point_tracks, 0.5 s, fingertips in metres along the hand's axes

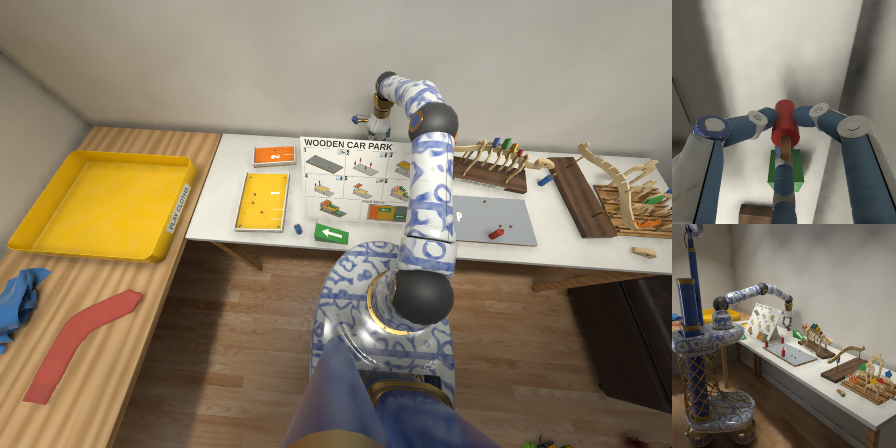R 159 -331 928, -1 40 92, 56 -76 34, 17, tips 0 -15 145, 15 9 145, -15 9 146. Base. Camera 784, 0 -40 -92
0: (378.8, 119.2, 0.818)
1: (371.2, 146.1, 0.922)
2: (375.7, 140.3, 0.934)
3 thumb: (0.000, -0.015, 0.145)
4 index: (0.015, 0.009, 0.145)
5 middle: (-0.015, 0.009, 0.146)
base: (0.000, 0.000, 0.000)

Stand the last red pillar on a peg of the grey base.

0: (403.6, 108.0, 0.732)
1: (392.2, 139.0, 0.836)
2: (396.8, 132.7, 0.848)
3 thumb: (0.000, 0.012, 0.128)
4 index: (-0.017, -0.010, 0.119)
5 middle: (0.019, -0.010, 0.118)
